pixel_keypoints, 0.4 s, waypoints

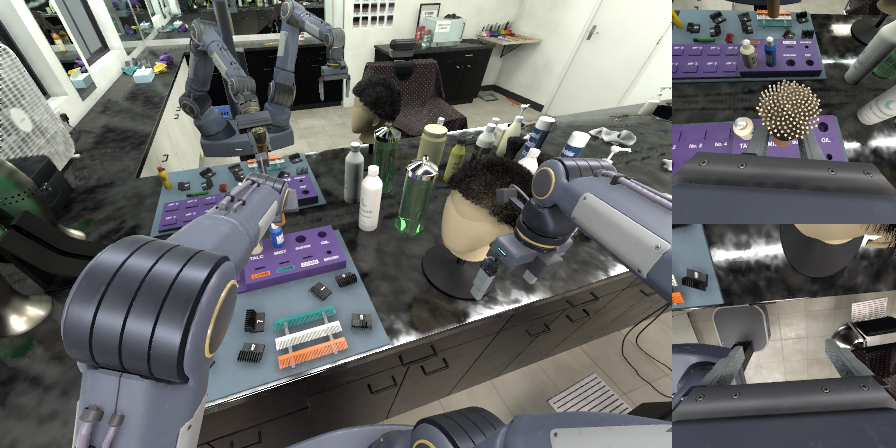R 316 112 529, 0 74 67, 96 -20 21, 110. L -153 -42 730, -11 5 99, 99 -11 12, 34. Base. Camera 682, 0 -74 -67

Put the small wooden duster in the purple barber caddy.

R697520500 L464466622469474603453478599 B500500500
